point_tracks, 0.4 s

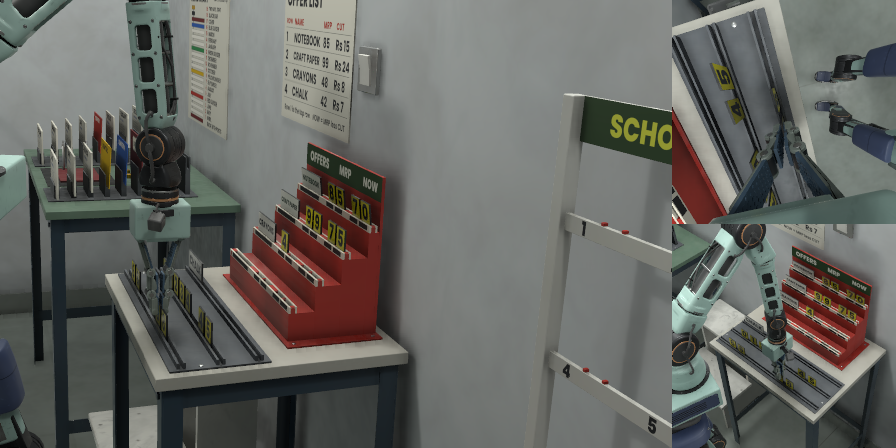R -312 138 1578, -6 97 23, -93 4 -38, 3. Base. Camera 572, 5 -97 -24
0: (158.7, 235.7, 1.550)
1: (164.5, 301.0, 1.582)
2: (151.3, 302.0, 1.573)
base: (0.000, 0.000, 0.000)

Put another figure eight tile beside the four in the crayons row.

0: (158.8, 232.7, 1.548)
1: (163.6, 298.3, 1.580)
2: (152.3, 299.0, 1.573)
